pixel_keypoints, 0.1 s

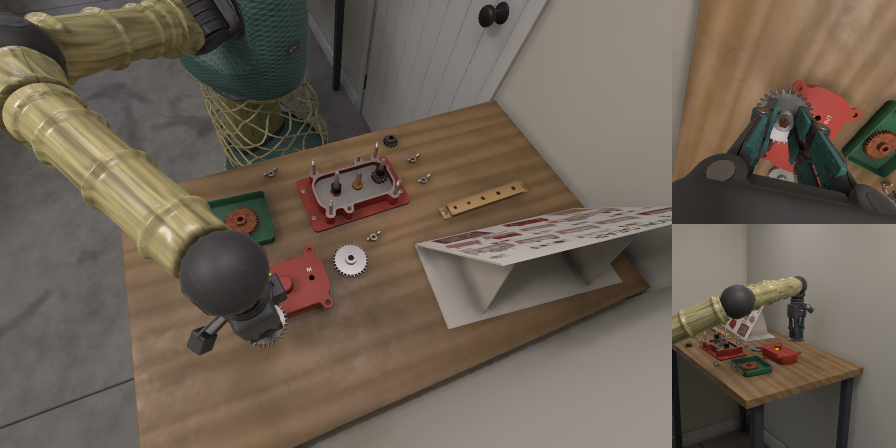R -121 159 533, -4 47 88, -49 -78 40, 23. Base. Camera 672, 4 -46 -88

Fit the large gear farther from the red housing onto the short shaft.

R436556541447602542442587525 B500500500
